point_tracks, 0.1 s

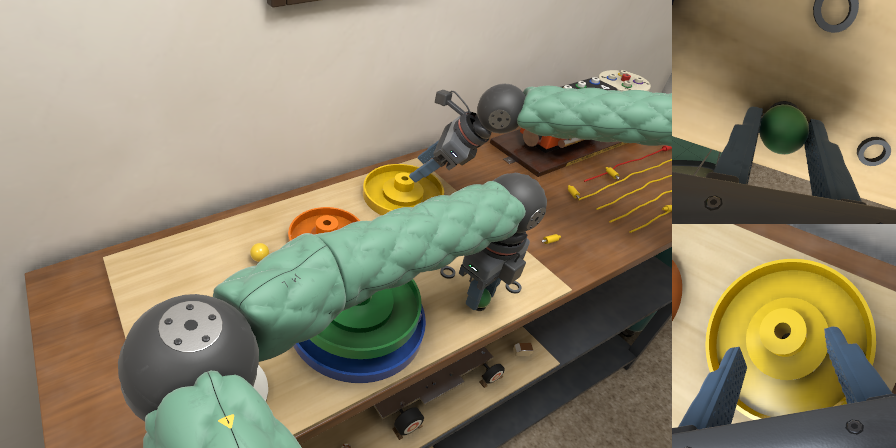R 179 -122 1029, -59 42 68, 36 -62 70, 62. L 253 125 847, -3 74 67, 78 -40 48, 34. Camera 686, 3 -74 -67
0: (463.7, 134.3, 0.947)
1: (414.9, 176.2, 1.000)
2: (424.2, 155.2, 1.058)
10: (497.5, 245.4, 0.767)
11: (489.9, 287.4, 0.861)
12: (470.0, 302.1, 0.834)

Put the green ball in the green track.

0: (463.6, 134.3, 0.947)
1: (414.8, 176.2, 1.001)
2: (424.2, 155.3, 1.058)
10: (498.8, 239.9, 0.758)
11: (490.1, 283.4, 0.851)
12: (471.9, 297.4, 0.826)
